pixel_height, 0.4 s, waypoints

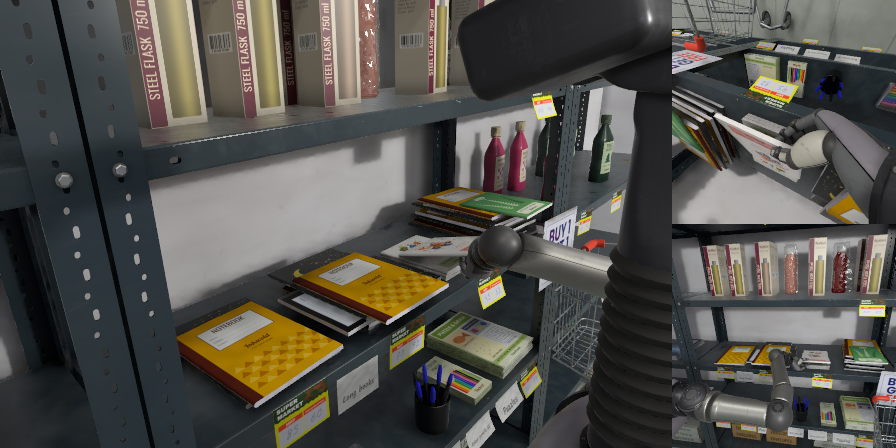R 270 383 915, -1 -9 100, 0 100 9, 4, tips 12 36 104, 17 51 105, 3 54 104, -10 56 101. Base. Camera 459, -2 32 95, 100 5 0

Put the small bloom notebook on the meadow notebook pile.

R472255062495500500498t500499500i500501500m500501500r500501500 B500500500
